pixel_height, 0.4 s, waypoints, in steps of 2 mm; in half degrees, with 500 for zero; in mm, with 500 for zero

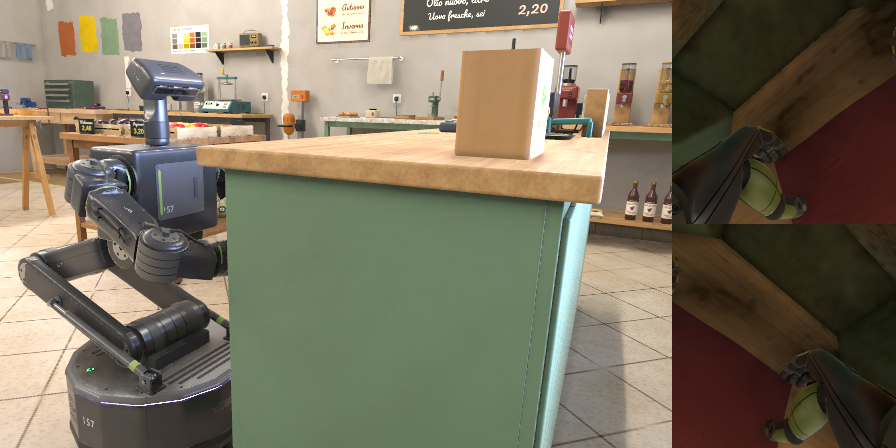R 25 518 1022, 3 100 -1, 87 -3 -49, 61, tips 14 7 124, 21 82 126, 4 83 125, -12 84 122, -28 86 110. L 143 520 1230, 4 100 -1, -88 4 48, 63, tips 18 -5 124, 21 -83 125, 4 -83 125, -12 -83 122, -27 -85 109. Camera 948, 1 23 97, 100 -2 0

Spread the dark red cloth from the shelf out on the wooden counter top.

R341344214502499504496t500503500i500500500m500500500r500500500 L384310213502500505494t497495500i500500500m500500500r500500500l500500500
